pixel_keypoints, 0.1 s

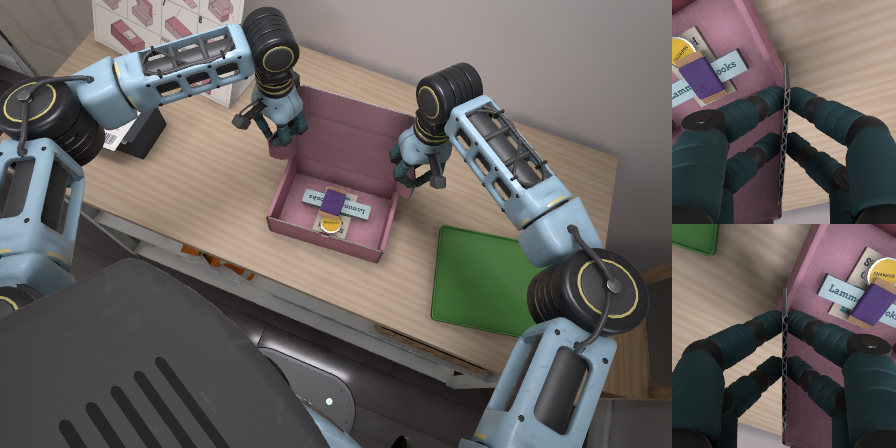R 141 -94 769, -6 38 92, -99 9 -10, 0, tips 19 -6 130, 19 7 131, -19 7 130, -19 -6 130. L -105 -172 784, -6 38 92, -74 -64 21, 0, tips 18 8 130, 19 -6 131, -19 -8 130, -19 5 130. Base. Camera 862, 6 -38 -92

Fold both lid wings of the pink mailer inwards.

R585368498575424497564422500t500517491i500476485m500477485r500522486 L445304497443364496453371498t500485492i500525485m500520489r500477486 B500500500
